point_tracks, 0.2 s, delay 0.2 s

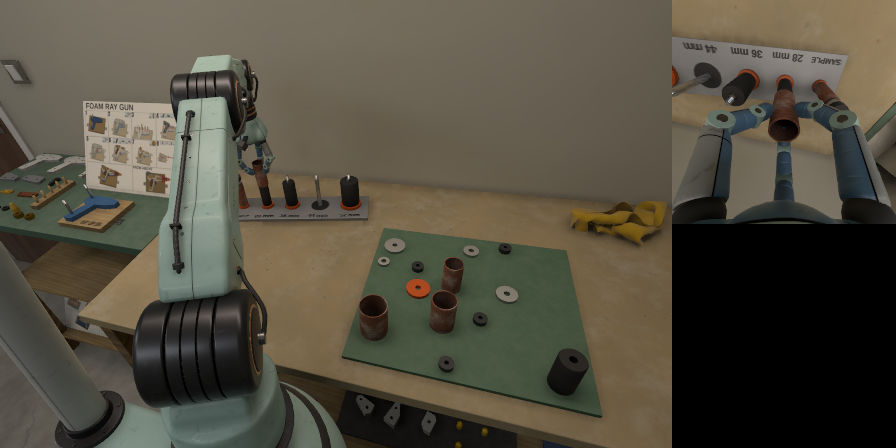R -218 -159 1069, 10 78 62, -86 -25 45, 27, tips 0 -22 146, 19 11 147, -17 10 146. Base. Camera 664, -9 -78 -62
0: (247.7, 127.0, 0.994)
1: (264.4, 168.1, 1.058)
2: (251.8, 165.1, 1.079)
3: (0.000, -0.022, 0.146)
4: (0.019, 0.011, 0.147)
5: (-0.017, 0.010, 0.146)
base: (0.000, 0.000, 0.000)

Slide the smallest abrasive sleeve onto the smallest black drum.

0: (252.3, 145.6, 1.028)
1: (266.1, 183.9, 1.096)
2: (257.8, 181.7, 1.110)
3: (0.000, -0.010, 0.141)
4: (0.005, 0.001, 0.139)
5: (-0.005, 0.003, 0.140)
